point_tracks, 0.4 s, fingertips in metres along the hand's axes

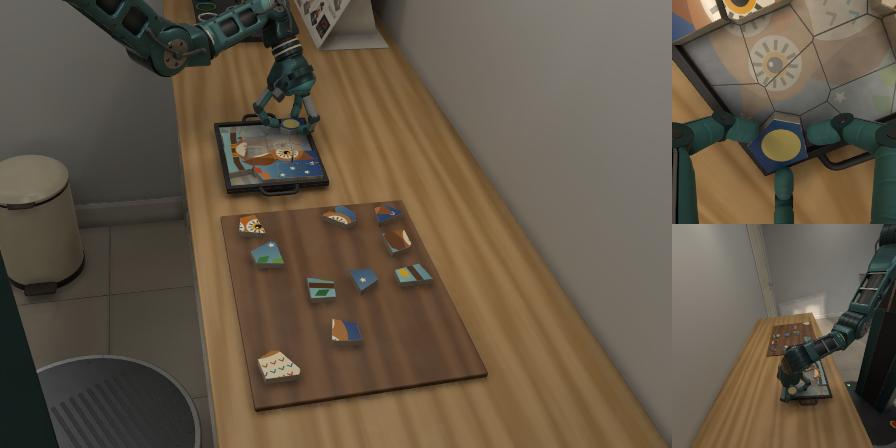R -97 -207 1500, -7 77 63, -72 -48 50, 49, tips 0 -34 139, 27 16 137, -29 17 138. Base. Camera 809, 7 -78 -63
0: (290.8, 73.1, 1.424)
1: (300.4, 131.5, 1.483)
2: (277.9, 118.1, 1.518)
3 thumb: (0.000, -0.034, 0.139)
4 index: (0.027, 0.016, 0.137)
5 middle: (-0.029, 0.017, 0.138)
base: (0.000, 0.000, 0.000)

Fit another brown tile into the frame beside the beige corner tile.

0: (290.8, 68.0, 1.416)
1: (300.9, 126.9, 1.474)
2: (278.3, 113.4, 1.510)
3 thumb: (0.000, -0.033, 0.138)
4 index: (0.029, 0.016, 0.137)
